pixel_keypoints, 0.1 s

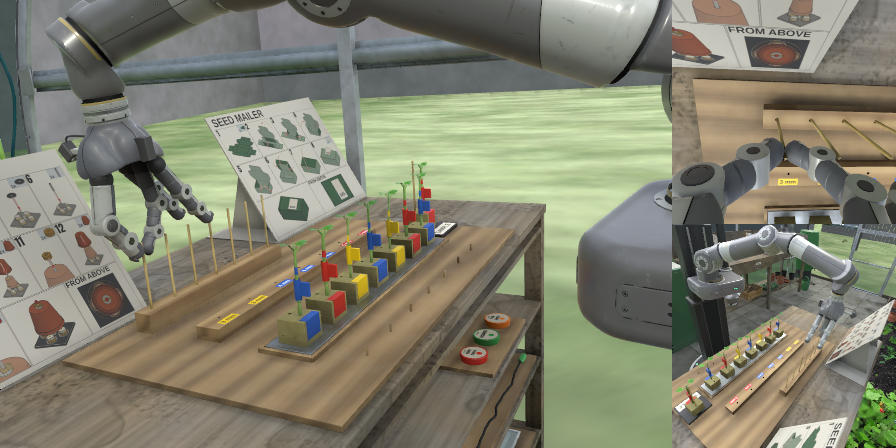R -280 26 914, 14 94 31, 47 -34 81, 0, tips 0 -12 175, 30 116 164, 0 11 178, -30 113 167. Camera 381, -8 -96 -26

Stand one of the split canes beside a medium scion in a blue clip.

R284404500t500505498i500496503m500493497r500501499
